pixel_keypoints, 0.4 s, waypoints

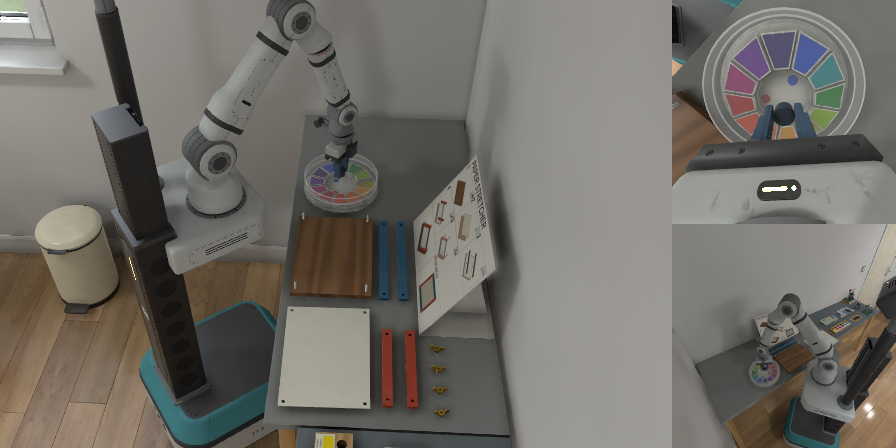R 15 -164 2108, -1 72 70, 54 -58 61, 29. Base. Camera 1414, 1 -72 -69

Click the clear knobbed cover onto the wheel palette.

R505378504503427508506421500 B500500500
